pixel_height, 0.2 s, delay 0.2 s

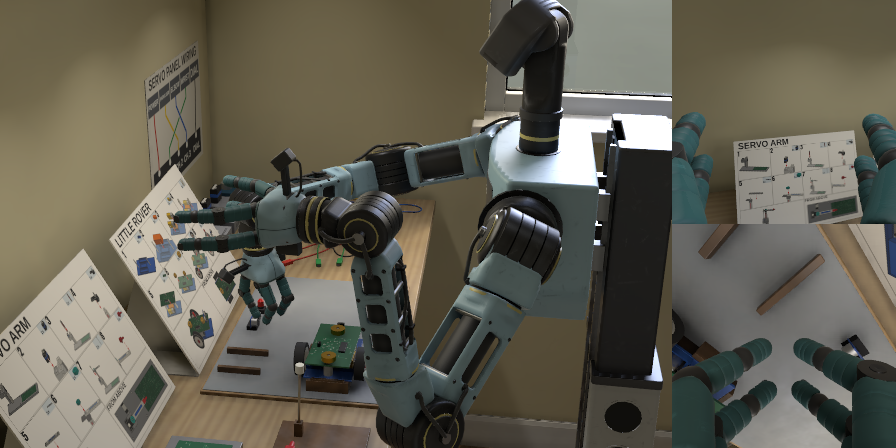R -125 893 1785, 11 99 9, -66 0 75, 15, tips 19 -16 129, 19 15 129, -19 14 129, -19 -14 129. L -161 495 1276, -93 7 37, 37 -3 93, 112, tips 19 66 131, 19 -66 131, -19 -66 131, -19 66 131. Base. Camera 980, 0 37 93, 100 0 0

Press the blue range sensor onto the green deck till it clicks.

R257300077489437507512t500495501i500507502m500508502r500492502 L210211485500500500500 B500500500
